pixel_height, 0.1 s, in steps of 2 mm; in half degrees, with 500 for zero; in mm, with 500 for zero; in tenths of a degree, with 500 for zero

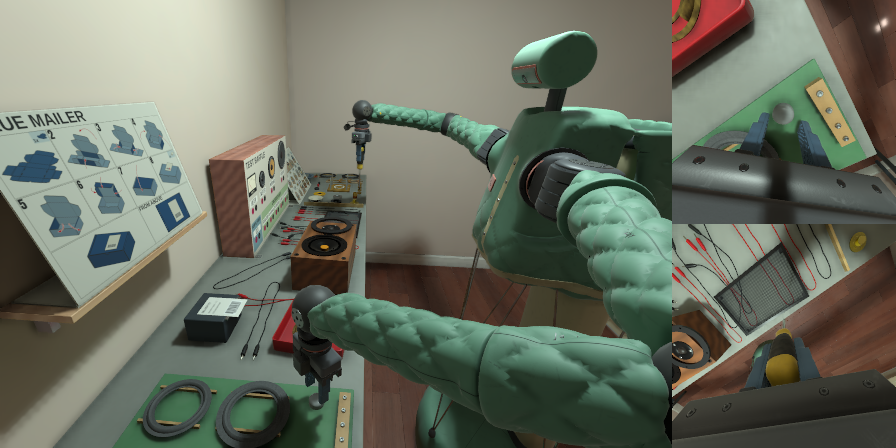R 116 305 1482, 0 100 -1, 46 1 89, 29. L -36 589 482, -1 100 0, 60 0 -80, 41. Base. Camera 1443, 0 40 92, 100 -1 0

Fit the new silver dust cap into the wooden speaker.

R359157569500500500490 L316391421500500500500 B500500500
